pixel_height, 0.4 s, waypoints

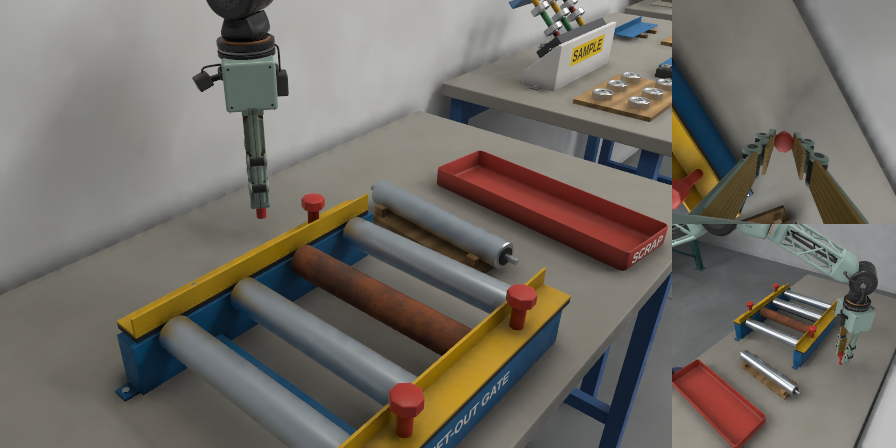R -138 518 997, 1 100 -1, -16 1 99, 33. Base. Camera 611, 0 51 86, 100 1 0

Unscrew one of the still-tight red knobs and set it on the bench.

R259207055501529501491 B500499500
